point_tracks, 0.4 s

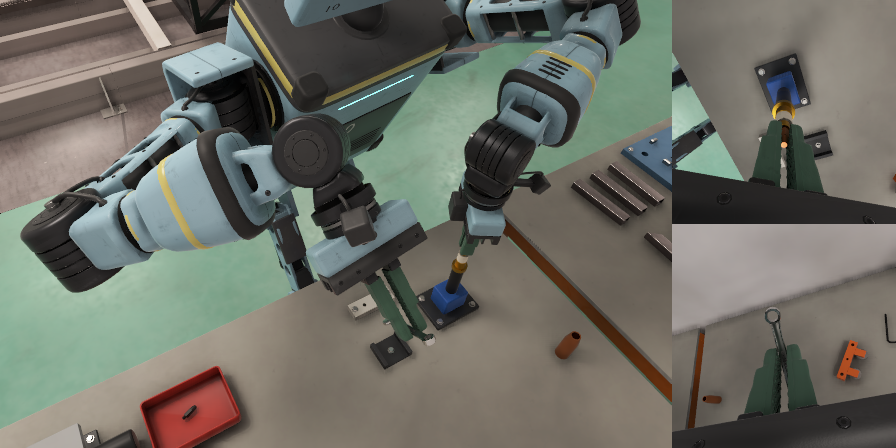R 77 105 539, 48 87 14, -84 50 -22, 8. L 219 35 852, -2 64 77, -4 77 -64, 7. Base. Camera 1691, 2 -63 -77
0: (353.8, 224.5, 0.522)
1: (418.0, 315.5, 0.542)
2: (396.8, 329.8, 0.536)
10: (483.3, 195.1, 0.759)
11: (467.1, 250.3, 0.843)
12: (465.1, 237.4, 0.861)
base: (0.000, 0.000, 0.000)

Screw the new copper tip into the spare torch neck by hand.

0: (353.8, 224.6, 0.522)
1: (415.0, 317.5, 0.542)
2: (399.8, 327.8, 0.537)
10: (483.5, 195.7, 0.759)
11: (462.2, 247.3, 0.847)
12: (470.1, 241.2, 0.856)
